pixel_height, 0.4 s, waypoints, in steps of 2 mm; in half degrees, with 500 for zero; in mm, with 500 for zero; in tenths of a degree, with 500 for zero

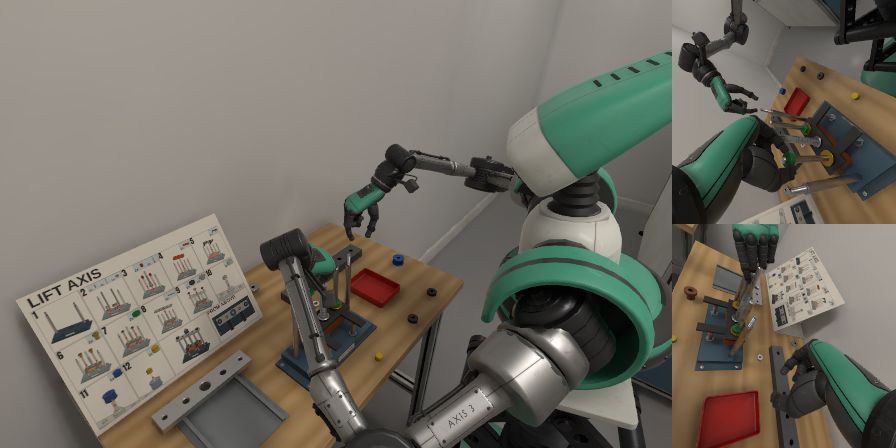R 69 535 840, 0 100 1, -95 1 -31, 17, tips 15 25 124, 15 69 125, 6 44 74, -10 40 66, -21 39 59. L -49 533 620, -28 92 28, -71 0 -71, 9, tips 16 -30 124, 15 -64 126, 7 -44 66, -10 -42 59, -21 -40 54. Base. Camera 1498, 1 51 86, 100 -1 0

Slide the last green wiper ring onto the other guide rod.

R359234481500500500499t500500500i500500500m500500500r500500500l500500500 L309292478533493537491t500490497i501510497m500499498r499499498l500499498 B500500500
